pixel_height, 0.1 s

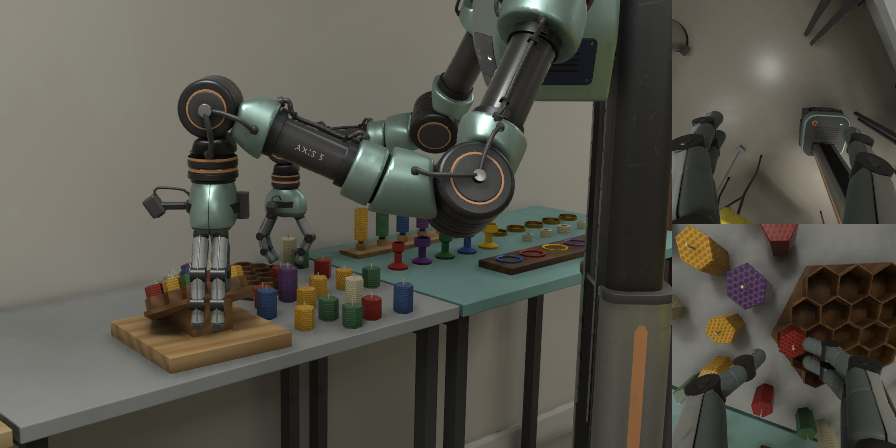R -102 533 2076, 0 100 0, -95 0 30, 40, tips 0 -29 145, 12 28 146, -12 29 147. L -144 360 1190, 0 100 0, 2 0 100, 126, tips 0 75 145, 12 -74 147, -12 -74 147. Base. Camera 608, 0 22 98, 100 -1 0

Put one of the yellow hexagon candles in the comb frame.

R298250084500516500502t500499500i500501500m500501500 L215298248500500500500
